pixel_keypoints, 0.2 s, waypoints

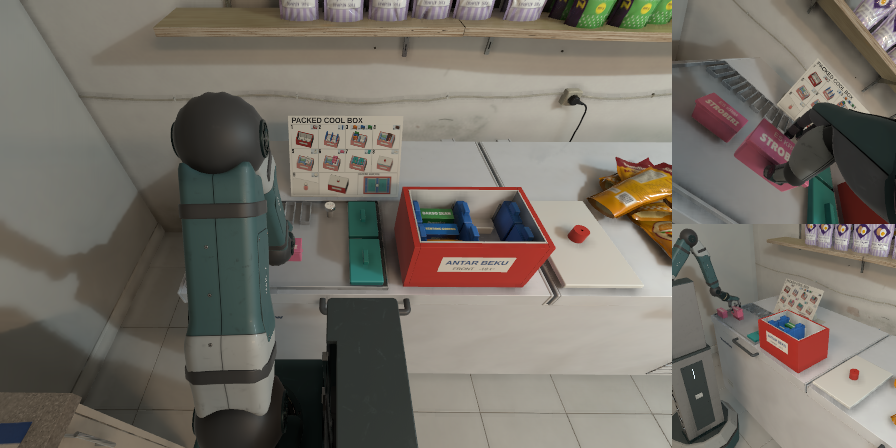R -150 64 915, -3 53 85, 1 -85 53, 25, tips 15 18 124, 15 72 125, 6 44 65. Base. Head -90 48. Camera 865, 0 -67 -74

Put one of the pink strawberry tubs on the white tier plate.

R440470487446513493447500485t501522495i502480495m500501498 B500500500
